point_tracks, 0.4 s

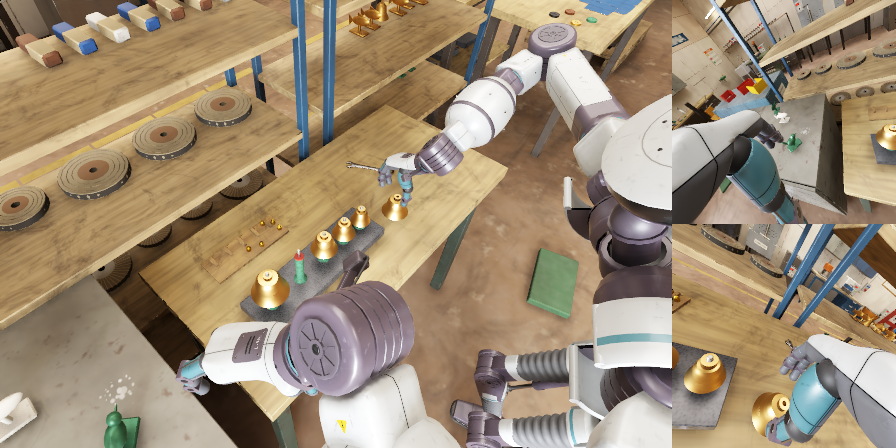R 179 -101 1241, -3 64 76, -48 -68 55, 77, tips 22 9 153, 34 106 155, 9 106 155. L -105 207 545, -3 63 78, 99 10 -4, 119, tips 21 14 152, 30 -130 154, 6 -130 154. Base. Camera 992, 3 -64 -77
0: (400.1, 159.6, 1.149)
1: (403.1, 200.1, 1.214)
2: (385.2, 179.8, 1.268)
3: (0.022, 0.009, 0.153)
4: (0.034, 0.106, 0.155)
5: (0.009, 0.106, 0.155)
10: (243.1, 341.9, 0.452)
11: (308.1, 384.1, 0.542)
12: (205.1, 372.4, 0.548)
13: (0.021, 0.014, 0.152)
14: (0.030, -0.130, 0.154)
15: (0.006, -0.130, 0.154)
base: (0.000, 0.000, 0.000)

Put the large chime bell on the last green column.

0: (404.0, 159.2, 1.165)
1: (406.1, 199.4, 1.230)
2: (390.1, 178.6, 1.285)
10: (242.7, 342.1, 0.452)
11: (307.8, 384.3, 0.542)
12: (204.8, 372.7, 0.548)
